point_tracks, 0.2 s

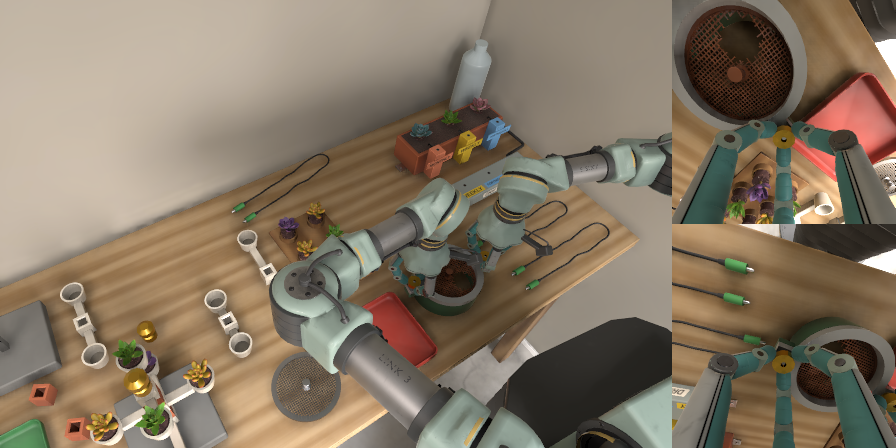R 314 68 1018, -4 60 80, -96 21 -20, 22, tips 0 -19 147, 16 10 147, -17 9 147. L 158 114 976, -4 60 80, 29 77 -56, 22, tips 0 18 147, 16 -9 147, -17 -10 147. Base. Camera 918, 3 -60 -80
0: (502.6, 220.9, 0.922)
1: (493.7, 253.2, 1.022)
2: (475.6, 257.7, 1.014)
3: (0.000, -0.019, 0.147)
4: (0.016, 0.010, 0.147)
5: (-0.017, 0.009, 0.147)
10: (425.0, 246.6, 0.879)
11: (417.9, 288.8, 0.964)
12: (409.9, 271.5, 0.987)
13: (0.000, 0.018, 0.147)
14: (0.016, -0.009, 0.147)
15: (-0.017, -0.010, 0.147)
base: (0.000, 0.000, 0.000)

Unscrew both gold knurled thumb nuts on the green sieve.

0: (501.9, 220.6, 0.924)
1: (488.4, 252.7, 1.024)
2: (480.0, 257.8, 1.015)
3: (0.000, -0.003, 0.140)
4: (0.000, -0.001, 0.137)
5: (0.001, 0.000, 0.137)
10: (424.7, 247.0, 0.881)
11: (417.5, 284.9, 0.971)
12: (409.9, 276.0, 0.983)
13: (0.000, 0.003, 0.140)
14: (0.000, 0.000, 0.137)
15: (-0.001, 0.000, 0.138)
